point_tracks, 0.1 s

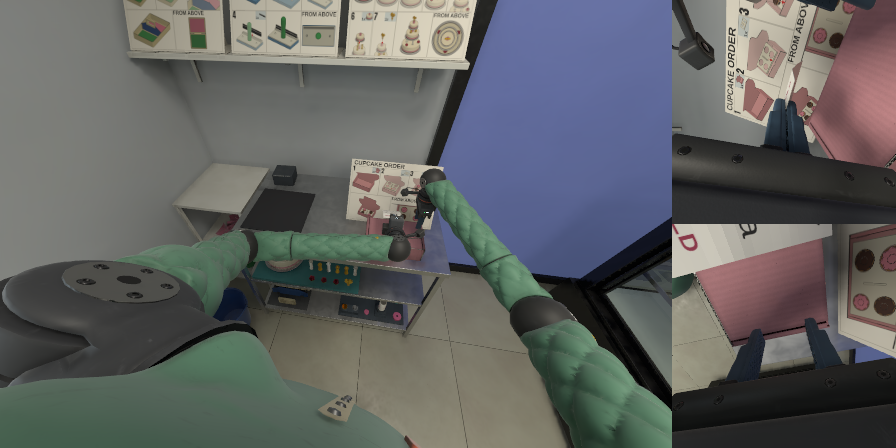R 347 -11 969, 1 69 73, 16 -72 68, 47. L 229 -25 921, 15 -50 85, -4 86 51, 0. Base. Head 30 46. Camera 840, 0 -69 -72
0: (424.9, 198.8, 0.882)
1: (417.7, 226.2, 0.946)
2: (416.4, 215.0, 0.991)
10: (394.0, 232.7, 0.819)
11: (391.5, 218.9, 0.926)
12: (392.4, 214.6, 0.916)
base: (0.000, 0.000, 0.000)
head: (0.519, 0.798)

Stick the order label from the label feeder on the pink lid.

0: (424.9, 198.7, 0.882)
1: (417.6, 226.1, 0.946)
2: (416.3, 214.9, 0.991)
10: (398.6, 242.0, 0.831)
11: (395.6, 227.0, 0.938)
12: (396.5, 222.8, 0.927)
head: (0.517, 0.799)
